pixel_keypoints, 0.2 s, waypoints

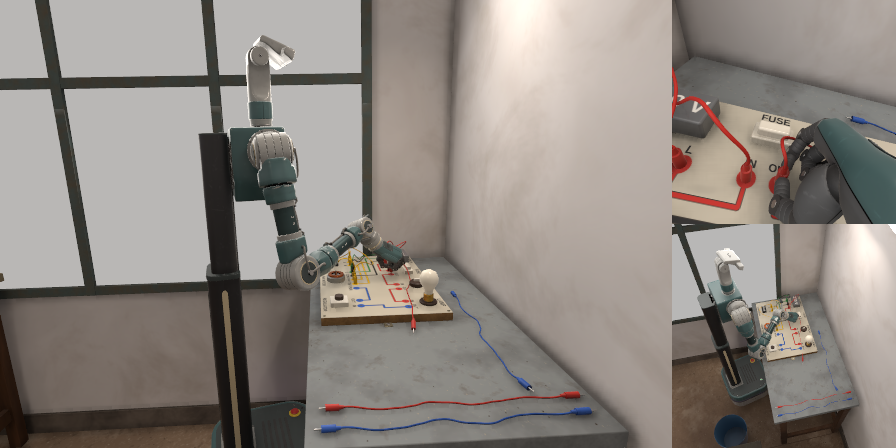R 203 166 1422, 7 81 59, 99 0 -13, 1, tips 18 36 106, 19 58 108, 7 45 63, -10 43 55, -22 42 50. Base. Camera 1323, -2 -98 -22

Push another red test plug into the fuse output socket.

R554527503552566499555566500t501510495i501492495m500501499r500500500l500500500 B500500500
